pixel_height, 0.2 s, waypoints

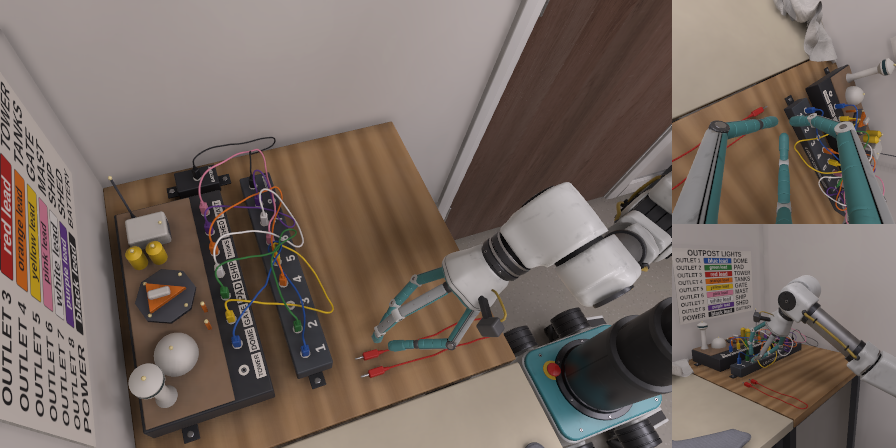R 109 697 223, -59 77 -23, -69 -34 64, 20, tips 0 -17 200, 14 8 200, -14 8 200. Base. Camera 802, 4 86 51, 100 -5 0

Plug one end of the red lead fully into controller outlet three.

R384345053497505499501t500500500i500500500m500500500 B500500500
